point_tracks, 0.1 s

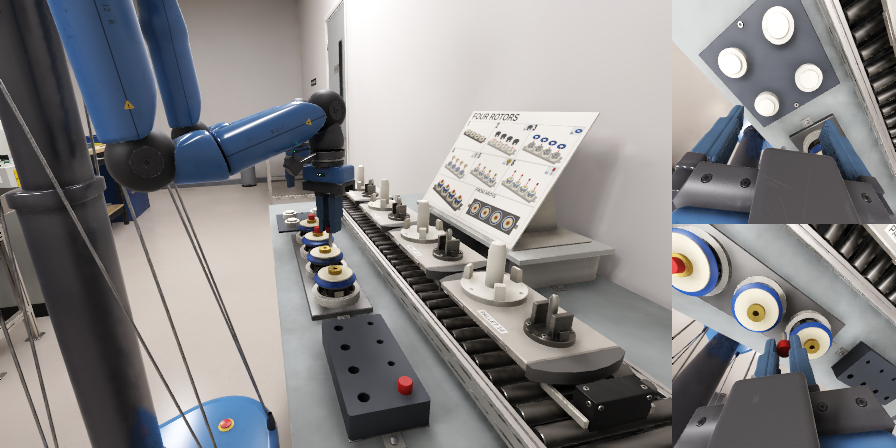R -12 2 730, 3 95 30, 84 14 -53, 16. L -103 -124 1133, 3 95 31, 84 15 -53, 94. Base. Camera 322, -3 -95 -31
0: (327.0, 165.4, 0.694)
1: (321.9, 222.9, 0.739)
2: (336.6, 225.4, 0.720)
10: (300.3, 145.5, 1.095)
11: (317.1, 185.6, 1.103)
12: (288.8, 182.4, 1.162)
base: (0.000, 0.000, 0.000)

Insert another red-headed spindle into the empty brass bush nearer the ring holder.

0: (323.2, 164.7, 0.725)
1: (321.4, 220.2, 0.768)
2: (329.3, 221.6, 0.757)
10: (300.3, 145.5, 1.095)
11: (317.2, 185.6, 1.102)
12: (288.8, 182.4, 1.162)
